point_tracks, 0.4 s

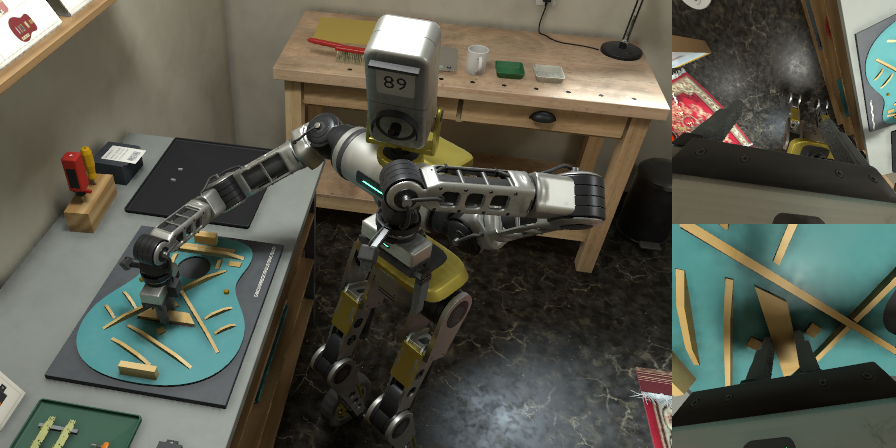R -403 212 1518, -1 75 67, 18 -65 74, 29. L 92 104 1067, -3 77 64, -67 -49 56, 110. Base. Camera 1181, 3 -77 -64
0: (157.4, 277.0, 1.438)
1: (162.5, 319.5, 1.500)
2: (170.2, 304.0, 1.536)
10: (395.9, 230.4, 0.991)
11: (362.8, 264.7, 1.104)
12: (418.2, 306.7, 1.030)
base: (0.000, 0.000, 0.000)

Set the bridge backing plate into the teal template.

0: (157.3, 278.4, 1.440)
1: (165.0, 315.8, 1.513)
2: (168.1, 309.5, 1.528)
